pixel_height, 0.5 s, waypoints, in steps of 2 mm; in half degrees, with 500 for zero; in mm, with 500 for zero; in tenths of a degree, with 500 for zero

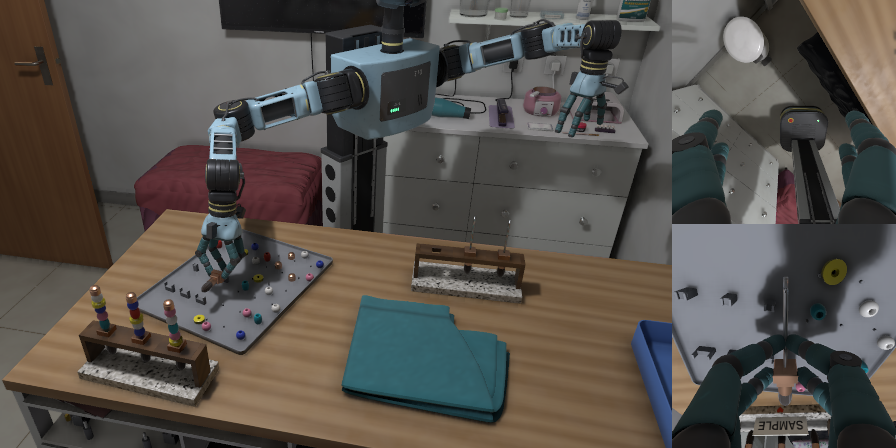R -263 736 1020, -9 98 -18, 94 2 -35, 0, tips 19 -6 131, 19 9 131, -19 19 131, -19 -17 130. L 623 517 1342, 0 100 0, -78 0 -62, 112, tips 19 66 131, 19 -66 131, -19 -66 131, -19 66 131. Base. Camera 1657, 0 52 86, 100 0 0

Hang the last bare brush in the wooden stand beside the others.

R277255477478401539500t500511494i500484492m500484494r500515494 L579123570500500500500 B500500500
